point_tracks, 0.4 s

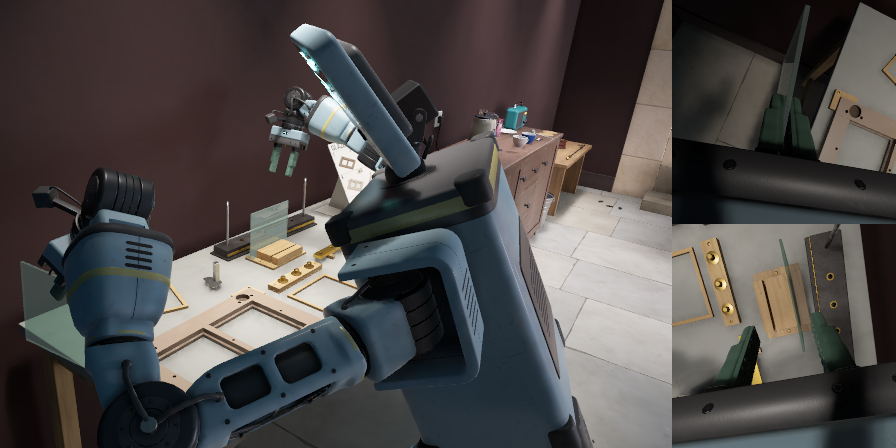R -162 -159 1581, -26 96 7, -82 -26 51, 50. L -410 98 806, -60 63 48, 38 -31 87, 4. Base. Camera 707, 8 -93 -37
0: (290.3, 129.3, 1.573)
1: (289.3, 171.5, 1.563)
2: (270.9, 166.6, 1.598)
10: (92.5, 238.9, 0.747)
11: (68.2, 285.1, 0.816)
12: (55.3, 291.6, 0.795)
base: (0.000, 0.000, 0.000)

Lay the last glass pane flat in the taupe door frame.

0: (285.8, 132.3, 1.569)
1: (284.8, 174.7, 1.560)
2: (266.4, 169.6, 1.595)
10: (92.9, 238.4, 0.747)
11: (67.5, 285.1, 0.814)
12: (56.6, 290.6, 0.797)
